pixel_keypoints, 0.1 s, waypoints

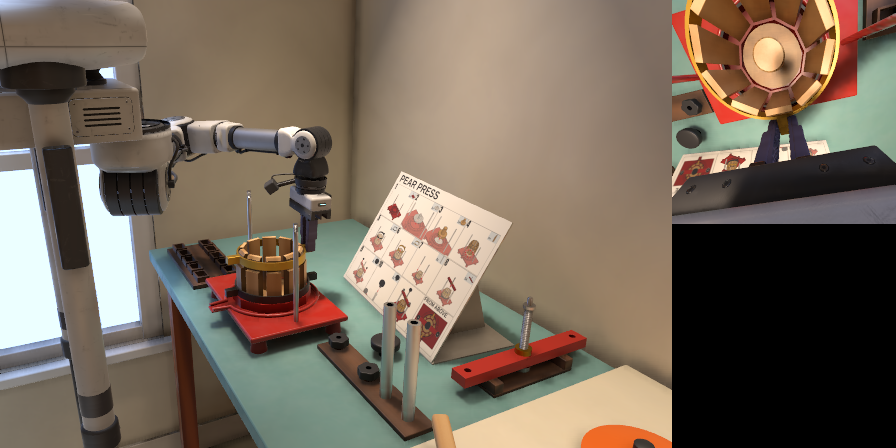R -61 44 1242, -5 95 31, -48 -30 83, 13. Base. Camera 1349, 2 -95 -32

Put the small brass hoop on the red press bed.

R473453502473534506469530497 B499500500
